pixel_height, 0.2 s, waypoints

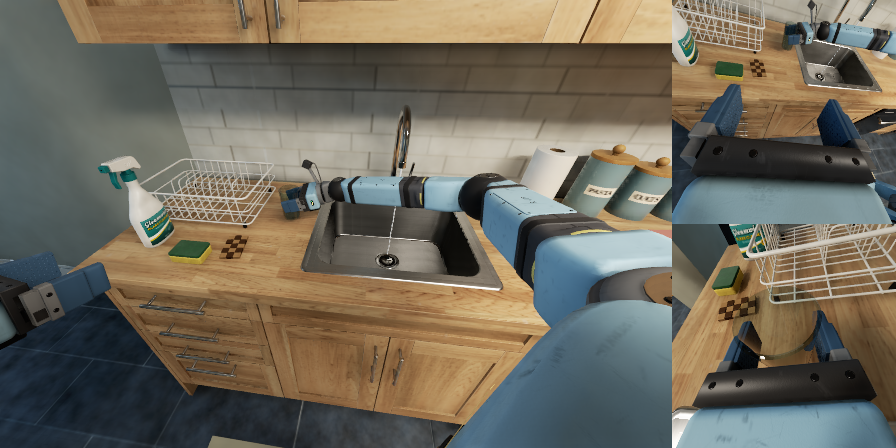R -154 417 711, -97 26 4, 4 0 100, 65. L -353 245 230, 31 26 91, 95 -9 -30, 94. Camera 510, 0 58 81, 100 0 0

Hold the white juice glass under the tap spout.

R288200094500500500492 L067273265
